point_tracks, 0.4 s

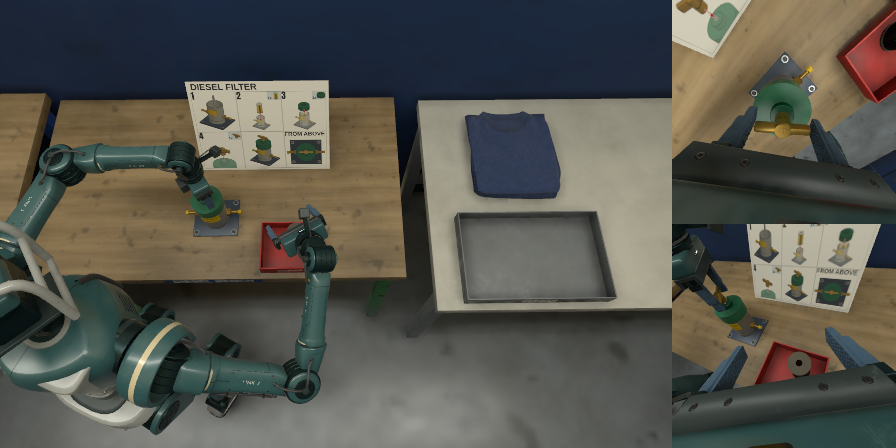R -121 -11 1259, -41 -44 80, 86 -47 19, 110. L -375 -85 1355, 1 38 93, 54 78 -32, 72. Base. Camera 1405, 0 -37 -93
0: (305.7, 240.0, 1.163)
1: (267.4, 230.5, 1.247)
2: (310.7, 207.5, 1.271)
10: (190.9, 172.9, 1.244)
11: (210.4, 205.4, 1.340)
12: (195.8, 180.7, 1.370)
base: (0.000, 0.000, 0.000)

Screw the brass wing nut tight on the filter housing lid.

0: (305.7, 240.3, 1.163)
1: (267.4, 230.7, 1.247)
2: (310.8, 207.7, 1.271)
10: (191.3, 172.3, 1.243)
11: (211.8, 206.5, 1.337)
12: (195.3, 178.3, 1.371)
